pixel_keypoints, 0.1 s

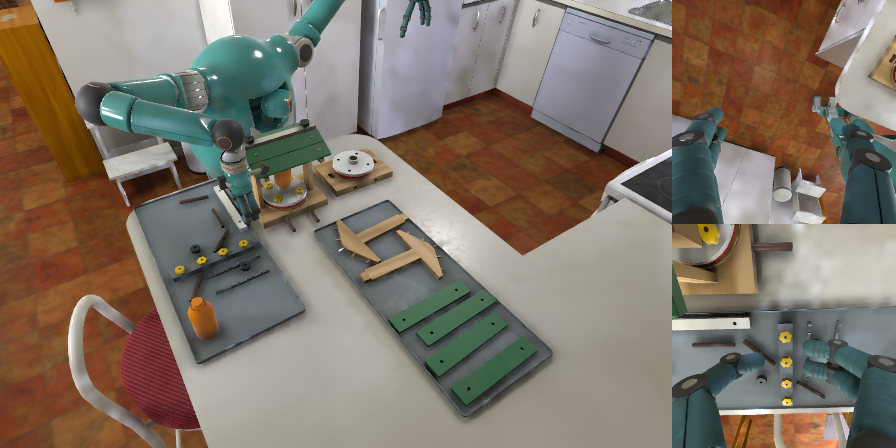R -238 -27 1111, 0 73 69, 54 58 -61, 37, tips 0 -28 129, 12 26 130, -12 26 130. L 274 -687 1493, 1 73 69, -64 53 -56, 126, tips 0 75 145, 12 -74 147, -12 -74 147. Base. Camera 874, 0 -72 -69

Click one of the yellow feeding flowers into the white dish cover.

R400458527402499527412520524t500500500i500500500m500499500 L581151500
